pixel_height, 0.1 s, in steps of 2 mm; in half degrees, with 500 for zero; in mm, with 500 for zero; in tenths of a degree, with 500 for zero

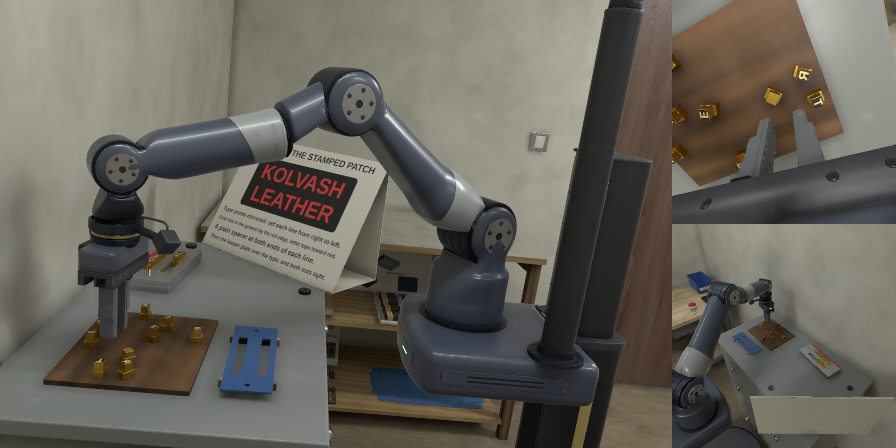R -268 362 773, 0 100 0, -11 0 -99, 21. Base. Camera 1379, 3 23 97, 99 -11 0

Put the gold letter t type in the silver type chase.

R105340504499486500500 B500500500
